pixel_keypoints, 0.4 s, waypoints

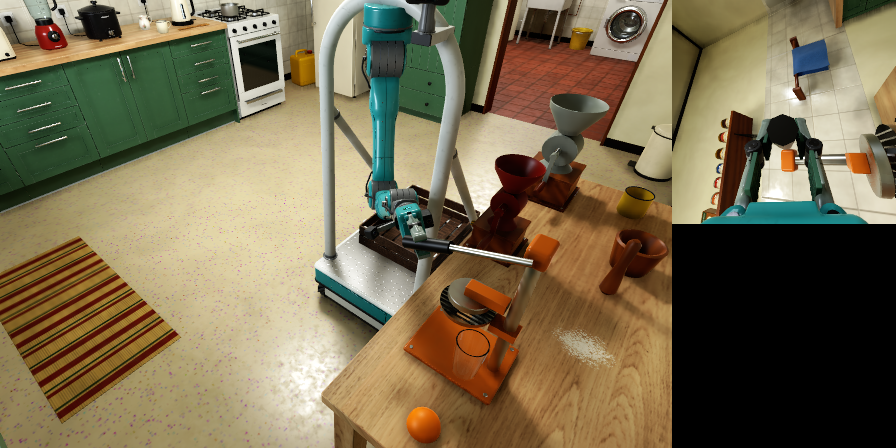R 169 41 784, 1 40 -92, 28 88 39, 27. Camera 1623, -1 -79 -62

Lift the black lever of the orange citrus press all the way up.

R571484490581509492585534490
